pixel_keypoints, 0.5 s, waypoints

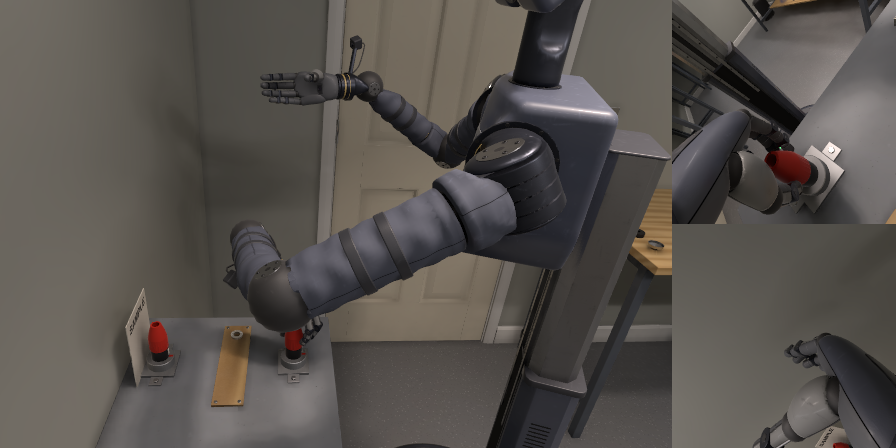R -110 -321 1055, -51 22 -83, -86 -11 50, 96, tips 15 -12 123, 21 106 124, 4 106 125, -13 107 122, -28 104 102. L -85 225 972, -6 88 48, -95 -20 25, 30, tips 14 -23 125, 24 -69 125, 6 -68 125, -10 -43 56, -22 -42 51. Base. Camera 741, 6 -88 -47

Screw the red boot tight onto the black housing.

R479286499471281499429285499 L459591500454656505462670493t502486497i499507499m500505498r500501500l500500500 B500500500
